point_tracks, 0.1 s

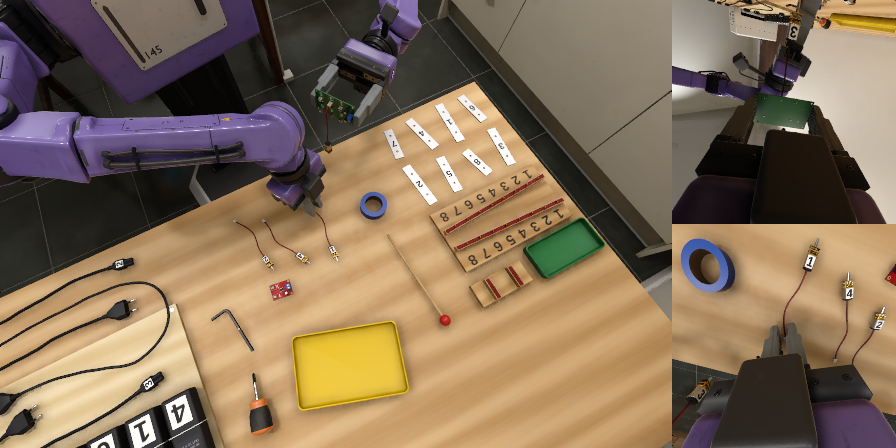R -48 -37 652, 20 43 88, -58 78 -26, 12. L 3 -201 563, -52 81 -26, 85 49 -20, 74. Camera 634, -3 -33 -95
0: (291.7, 169.2, 0.546)
1: (315.4, 198.2, 0.656)
2: (305.9, 210.5, 0.648)
10: (371.5, 57.7, 0.595)
11: (360.6, 116.9, 0.554)
12: (313.7, 94.1, 0.572)

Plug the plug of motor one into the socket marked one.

0: (291.8, 169.4, 0.547)
1: (315.5, 198.3, 0.656)
2: (305.9, 210.6, 0.648)
10: (371.4, 57.7, 0.595)
11: (357.9, 115.7, 0.555)
12: (316.0, 95.2, 0.571)
